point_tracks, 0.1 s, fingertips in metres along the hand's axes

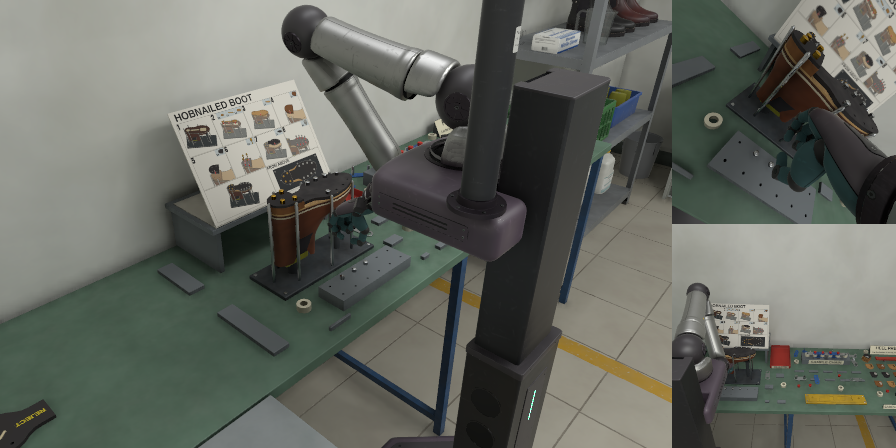R 29 45 1356, -3 86 51, -80 -32 50, 9, tips 17 30 106, 18 64 108, 6 43 74, -10 41 65, -21 39 59. Base. Camera 846, 0 -87 -49
0: (348.7, 197.8, 1.295)
1: (351.7, 243.6, 1.349)
2: (342.0, 239.5, 1.364)
3 thumb: (0.017, 0.030, 0.106)
4 index: (0.018, 0.064, 0.108)
5 middle: (0.006, 0.043, 0.074)
6 ring: (-0.010, 0.041, 0.065)
7 little: (-0.021, 0.039, 0.059)
base: (0.000, 0.000, 0.000)

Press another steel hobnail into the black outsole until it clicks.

0: (344.0, 221.5, 1.327)
1: (347.0, 265.5, 1.380)
2: (338.1, 260.9, 1.397)
3 thumb: (0.018, 0.030, 0.107)
4 index: (0.018, 0.063, 0.107)
5 middle: (0.006, 0.044, 0.074)
6 ring: (-0.010, 0.040, 0.065)
